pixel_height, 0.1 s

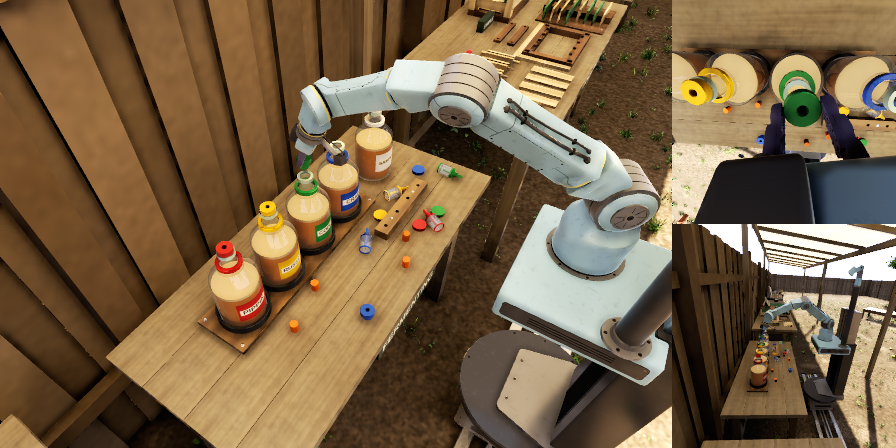R -107 728 881, -32 94 12, 36 0 93, 36. Base. Camera 1050, -2 74 67, 100 3 0

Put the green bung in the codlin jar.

R300163311500500500486 B500500500
